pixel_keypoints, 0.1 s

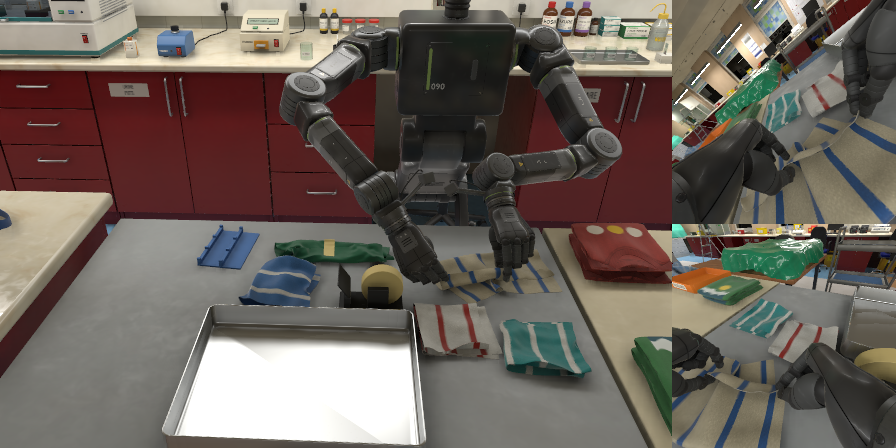R 221 108 1169, 58 62 54, 14 57 -81, 0, tips 9 42 124, 17 48 125, 6 45 63, -10 43 56, -22 42 51. L 352 103 1193, 4 97 24, -13 -24 96, 3, tips 15 -34 124, 15 -60 126, 6 -43 75, -10 -40 66, -22 -39 59. Base. Camera 1520, 0 -86 -51

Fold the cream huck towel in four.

R576525500t508520493i504482492m500500501r500500500l501499501 L671489502666568505673574500t500500501i500500499m500500500r500500500l501500500
